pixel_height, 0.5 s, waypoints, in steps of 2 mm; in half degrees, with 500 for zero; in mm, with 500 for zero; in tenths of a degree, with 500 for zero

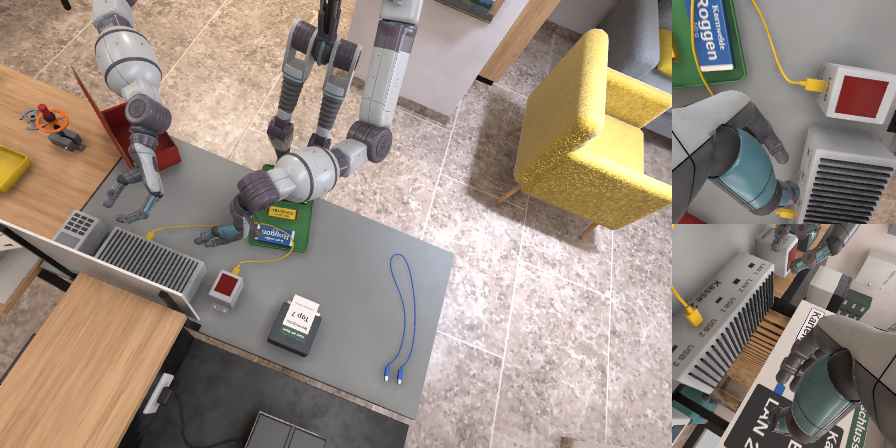R -377 976 438, -65 30 -70, 75 14 -64, 31, tips 21 32 153, 30 84 154, 6 83 154. L -170 1074 404, -85 42 -32, -37 -91 -21, 14, tips 22 -34 154, 23 -82 155, 8 -55 93. Base. Camera 1992, 17 90 41, 98 -18 0

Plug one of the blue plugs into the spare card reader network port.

R117208508t500500500 L264271473475515461499t500500500i500500500m500500500 B500500500
